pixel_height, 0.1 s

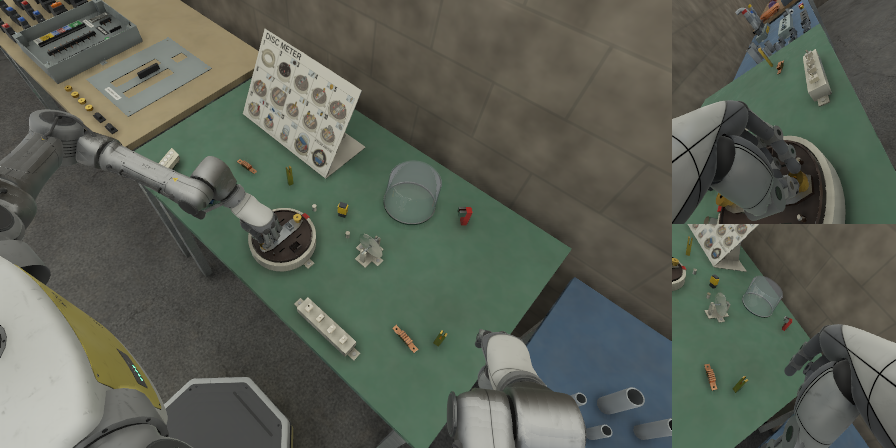R 250 731 169, 0 100 0, 23 0 97, 54, tips 11 2 134, 16 99 135, 7 47 80, -11 43 71. L -189 970 563, 7 100 -3, -91 7 42, 0, tips 17 -41 132, 28 -58 133, 6 -51 130, -11 -58 131. Base. Camera 1044, 0 84 54, 100 -1 0

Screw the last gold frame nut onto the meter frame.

R479369312500500500501t500500500i500500500m500500500r500500499 L264243060500509501500t504468483i494517492m500500500r500500500 B500500500
